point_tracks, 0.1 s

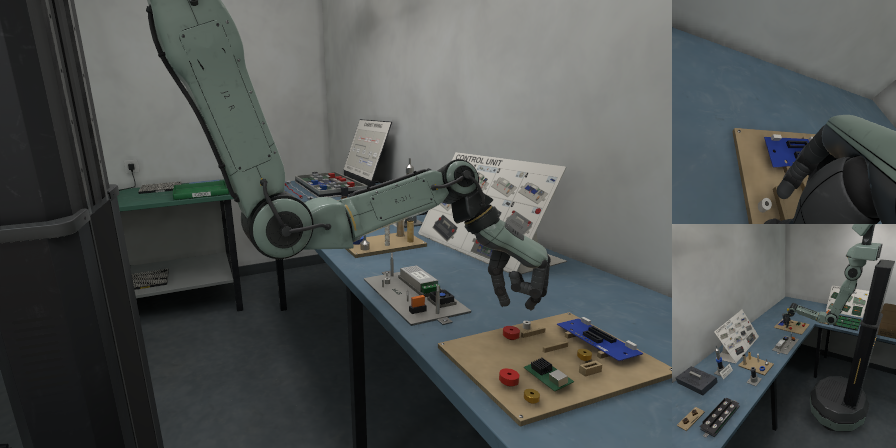R 350 146 841, 5 96 27, 92 7 -40, 13, tips 20 34 149, 20 79 150, 8 53 89, -14 48 79. Base. Camera 1255, -5 -96 -27
0: (521.0, 239.5, 0.808)
1: (507.6, 297.5, 0.847)
2: (525.9, 299.8, 0.835)
3: (0.020, 0.034, 0.149)
4: (0.020, 0.079, 0.150)
5: (0.008, 0.053, 0.089)
6: (-0.014, 0.048, 0.079)
base: (0.000, 0.000, 0.000)

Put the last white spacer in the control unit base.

0: (526.7, 238.5, 0.800)
1: (512.8, 297.7, 0.837)
2: (531.4, 298.8, 0.829)
4: (0.021, 0.079, 0.150)
6: (-0.014, 0.048, 0.080)
